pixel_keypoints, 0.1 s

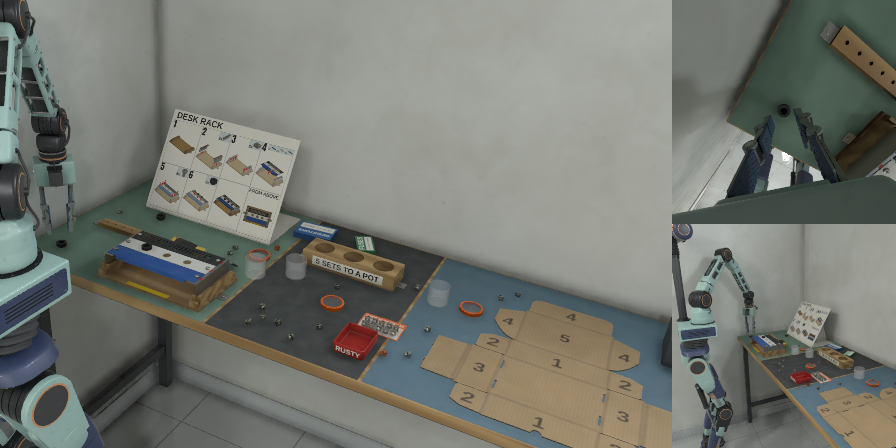R -713 1 1837, -9 89 45, 92 -11 39, 37. Base. Camera 962, 9 -89 -45

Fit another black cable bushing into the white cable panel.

R222445504214510504236506504 B500500500
